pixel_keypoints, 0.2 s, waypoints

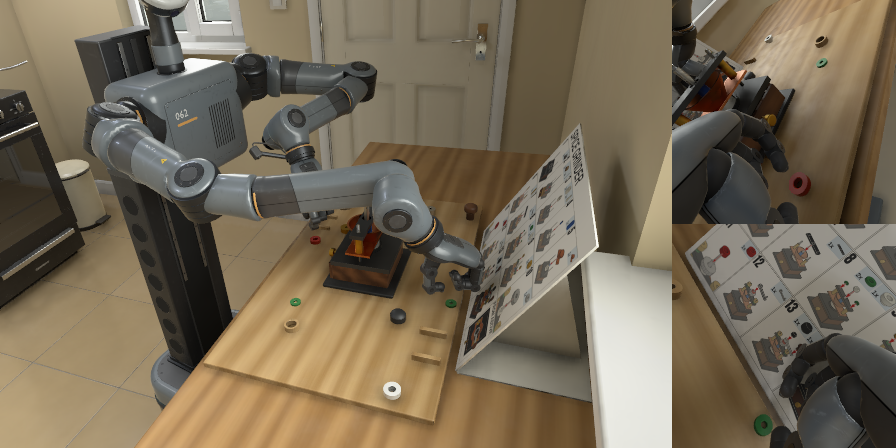R 205 116 869, 7 85 52, 99 -13 9, 15, tips 17 24 107, 26 67 108, 6 44 74, -13 40 66. L -53 -3 1092, 7 85 52, -48 -43 77, 16, tips 18 -24 107, 26 -69 109, 6 -44 75, -13 -40 67. Base. Camera 610, -7 -85 -52

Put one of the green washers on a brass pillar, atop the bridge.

R618528514604615512625609512t500500500i500502501m500500502r500500500 L470424500t500500500i500500500m500499500r500500501 B500500500
